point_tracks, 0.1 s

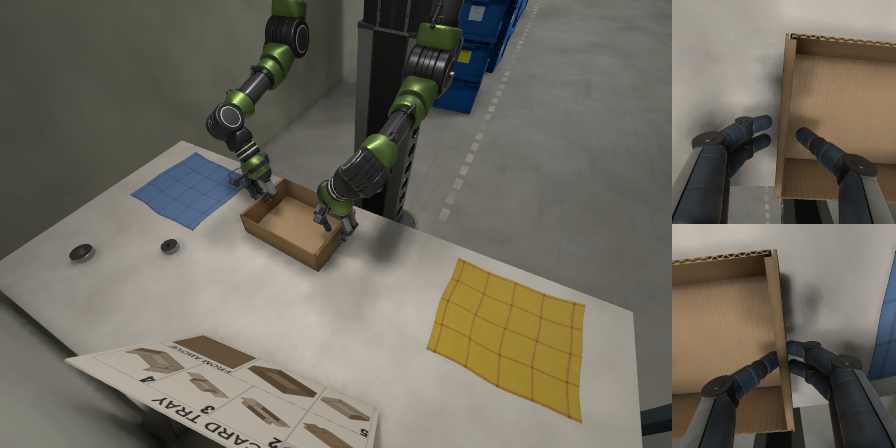R -211 -76 902, 2 65 76, -84 -41 37, 4, tips 0 -11 143, 12 10 145, -12 10 145. L -2 17 801, 0 66 75, -83 -42 37, 26, tips 0 22 145, 12 -21 146, -12 -21 146. Base. Camera 693, -2 -66 -76
0: (254.2, 164.5, 0.811)
1: (266.0, 198.6, 0.898)
2: (260.0, 195.6, 0.907)
3: (0.000, -0.011, 0.143)
4: (0.012, 0.010, 0.145)
5: (-0.012, 0.010, 0.145)
10: (334.0, 196.2, 0.711)
11: (326.9, 225.8, 0.809)
12: (341.6, 233.4, 0.792)
13: (0.000, 0.022, 0.145)
14: (0.012, -0.021, 0.146)
15: (-0.012, -0.021, 0.146)
base: (0.000, 0.000, 0.000)

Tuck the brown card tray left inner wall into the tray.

0: (254.4, 164.9, 0.813)
1: (265.7, 198.7, 0.900)
2: (260.6, 196.1, 0.907)
3: (0.000, 0.006, 0.135)
4: (0.012, -0.007, 0.136)
5: (-0.012, -0.006, 0.137)
10: (334.1, 187.6, 0.690)
11: (325.4, 218.3, 0.790)
12: (343.5, 227.4, 0.770)
13: (0.000, 0.027, 0.145)
14: (0.012, -0.026, 0.146)
15: (-0.012, -0.026, 0.146)
